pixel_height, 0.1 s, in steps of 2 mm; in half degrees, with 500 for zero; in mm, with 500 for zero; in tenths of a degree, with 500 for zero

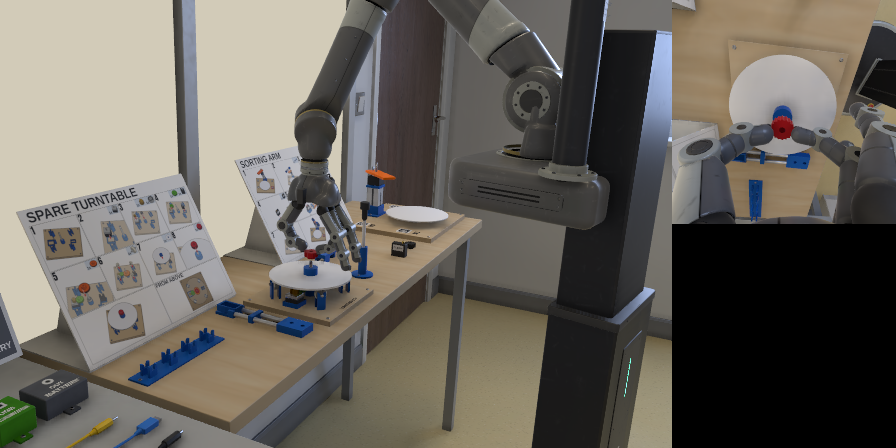R -40 440 1368, -1 100 0, 91 1 -42, 21, tips 0 -25 158, 30 94 176, 0 19 160, -30 95 177. Base. Camera 1356, 1 27 96, 100 -3 0

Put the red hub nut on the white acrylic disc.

R311253455501500501485t500507497i500500500m500490496r500500500 B500500500
